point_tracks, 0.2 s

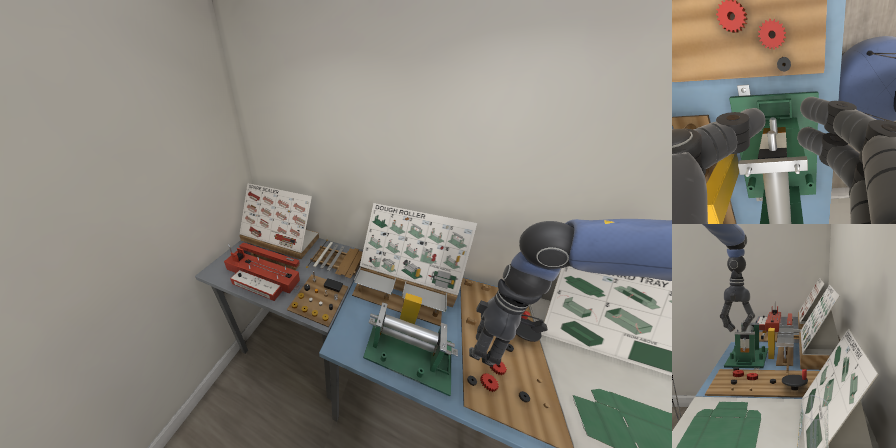R 403 336 623, -1 84 55, -51 47 -72, 31, tips 0 -29 176, 15 24 177, -15 24 177. Base. Camera 828, -1 -83 -56
0: (497.6, 317.9, 0.557)
1: (480.3, 336.3, 0.641)
2: (479.6, 352.0, 0.605)
3: (0.000, -0.029, 0.176)
4: (0.015, 0.024, 0.177)
5: (-0.015, 0.024, 0.177)
base: (0.000, 0.000, 0.000)

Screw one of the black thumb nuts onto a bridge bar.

0: (501.3, 321.1, 0.556)
1: (481.8, 337.9, 0.643)
2: (484.6, 355.8, 0.602)
4: (0.015, 0.026, 0.178)
5: (-0.015, 0.027, 0.178)
